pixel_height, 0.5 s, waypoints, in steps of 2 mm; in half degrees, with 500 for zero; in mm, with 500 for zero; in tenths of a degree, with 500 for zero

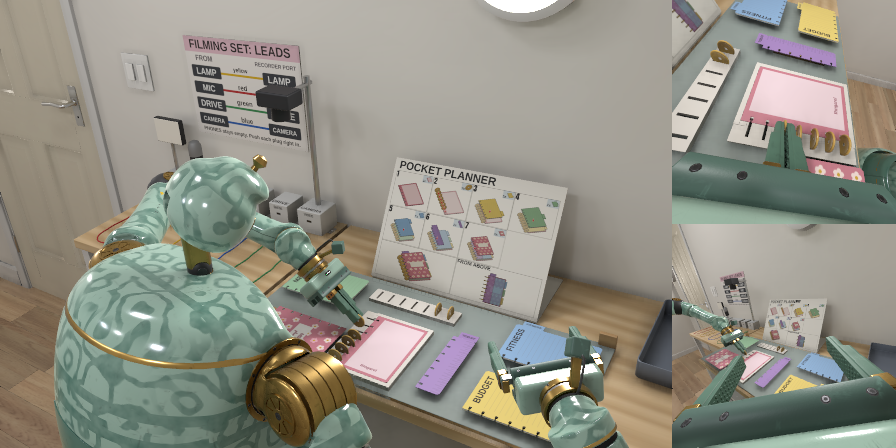R 246 655 801, -5 7 100, 99 -12 6, 110. L -20 880 1206, 62 67 -40, -54 0 -84, 2. Base. Camera 1739, -3 48 88, 100 7 0

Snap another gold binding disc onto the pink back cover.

R533343542 L355318424500500500498
